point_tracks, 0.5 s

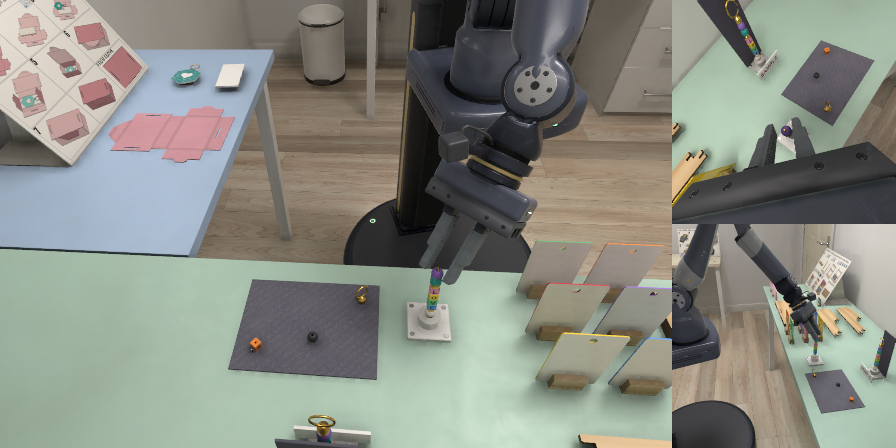R 128 52 547, -41 87 29, -70 -50 51, 24. Camera 566, -4 -69 -72
0: (489.4, 177.5, 0.512)
1: (454.8, 275.6, 0.536)
2: (425.2, 255.7, 0.558)

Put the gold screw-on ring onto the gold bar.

0: (495.3, 149.1, 0.520)
1: (466.1, 248.6, 0.541)
2: (433.5, 231.9, 0.558)
